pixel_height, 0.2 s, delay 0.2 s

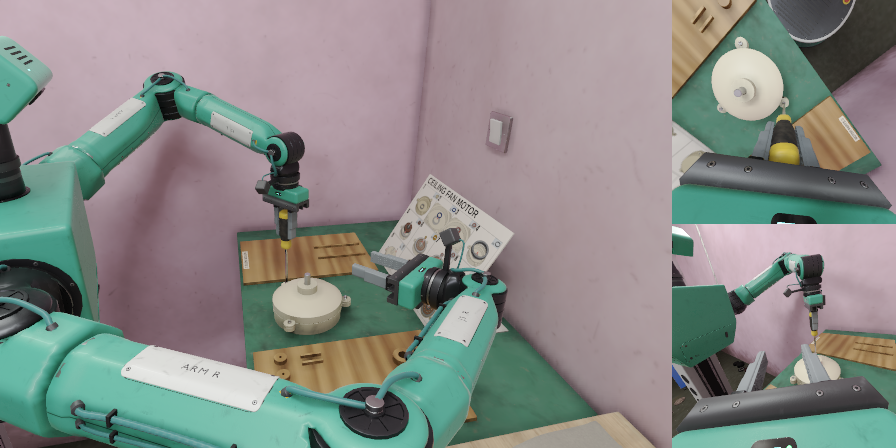R 68 388 693, -80 3 60, 60 -1 80, 50. L -113 459 975, -1 100 0, -80 -1 60, 29. Base. Camera 651, 1 41 91, 100 -2 0

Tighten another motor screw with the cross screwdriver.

R367263262500500500500 L286232188499605500490 B500500500
